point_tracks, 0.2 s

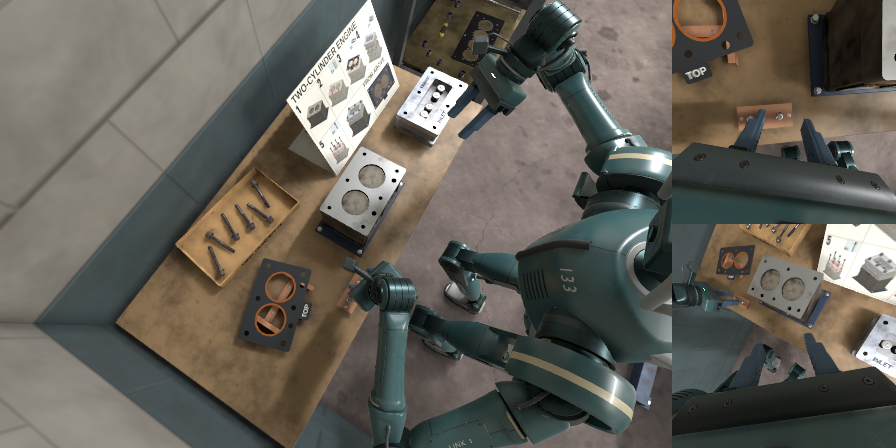R 263 -216 682, -47 52 71, -16 -84 51, 55. L 65 141 804, -22 4 97, 74 -64 20, 50. Base. Camera 898, -1 -32 -95
0: (506.7, 72.7, 0.596)
1: (465.5, 133.7, 0.663)
2: (452.6, 109.5, 0.701)
10: (377.9, 286.2, 0.688)
11: (371.0, 269.7, 0.811)
12: (350.8, 288.7, 0.797)
base: (0.000, 0.000, 0.000)

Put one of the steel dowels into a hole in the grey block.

0: (500.3, 66.1, 0.601)
1: (453.1, 115.8, 0.692)
2: (454.7, 98.1, 0.715)
10: (376.5, 286.1, 0.702)
11: (368.1, 273.3, 0.825)
12: (353.4, 287.2, 0.814)
